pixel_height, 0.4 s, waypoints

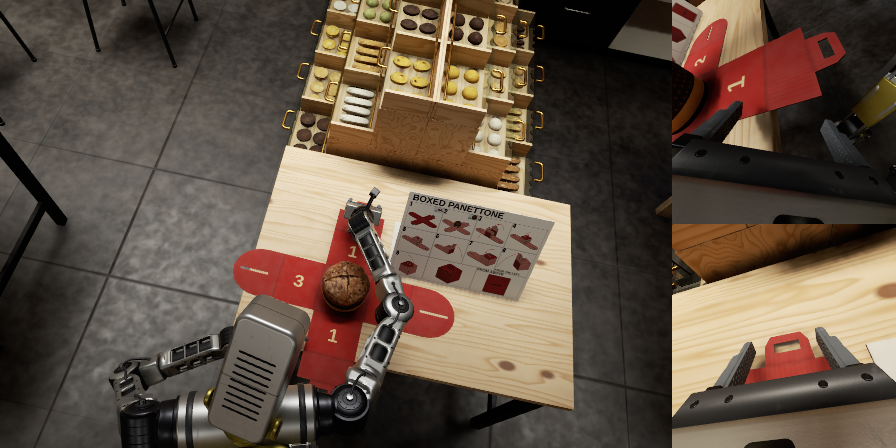R 220 1500 857, 16 69 70, 98 0 -22, 84. L 8 1537 367, 81 59 -4, -42 52 -75, 110. Base. Camera 1539, 7 88 46, 100 -8 0

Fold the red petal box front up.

R363207017500500500500 B500500500
